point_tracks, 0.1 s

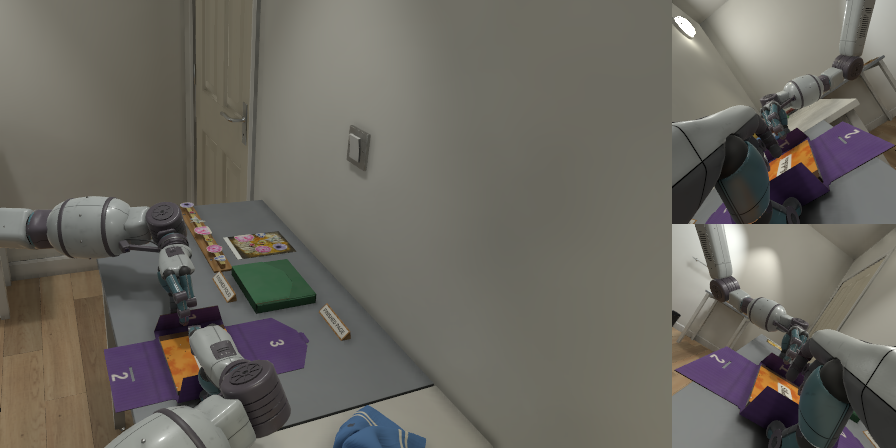R -243 267 1007, -34 52 79, -32 -85 43, 41, tips 22 16 145, 22 100 146, 8 54 93. L -319 198 1145, 19 97 -13, -42 19 89, 41, tips 22 -15 145, 22 -99 146, 8 -54 93. Base. Camera 713, 9 -91 -40
0: (211.0, 348.1, 0.913)
1: (203.9, 387.3, 0.994)
2: (196.7, 354.8, 1.020)
3: (0.022, 0.016, 0.145)
4: (0.022, 0.100, 0.146)
5: (0.008, 0.054, 0.093)
10: (171.0, 262.1, 1.160)
11: (177.2, 320.1, 1.172)
12: (182.4, 318.9, 1.118)
13: (0.022, -0.015, 0.145)
14: (0.022, -0.099, 0.146)
15: (0.008, -0.054, 0.093)
base: (0.000, 0.000, 0.000)

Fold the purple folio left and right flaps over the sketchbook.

0: (209.8, 342.7, 0.917)
1: (202.7, 381.5, 0.999)
2: (195.8, 350.1, 1.024)
3: (0.022, 0.017, 0.145)
5: (0.008, 0.054, 0.092)
10: (171.8, 261.6, 1.151)
11: (178.2, 320.1, 1.162)
12: (183.2, 318.8, 1.110)
13: (0.023, -0.018, 0.145)
14: (0.021, -0.099, 0.147)
15: (0.008, -0.054, 0.092)
